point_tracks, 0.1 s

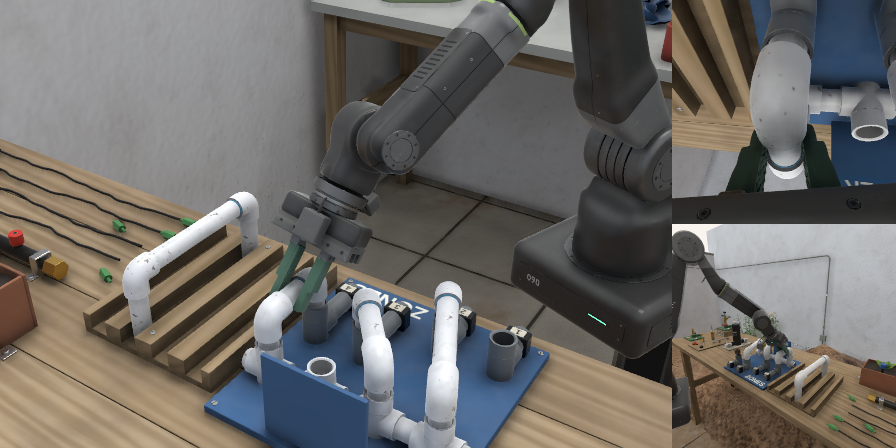R -57 90 1053, -43 90 10, 82 44 -37, 26. Camera 729, -1 -85 -52
0: (330.6, 209.1, 1.041)
1: (275.1, 286.1, 1.062)
2: (304.0, 303.1, 1.045)

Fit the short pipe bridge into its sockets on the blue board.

0: (331.1, 211.5, 1.043)
1: (270.7, 285.3, 1.067)
2: (309.6, 308.3, 1.044)
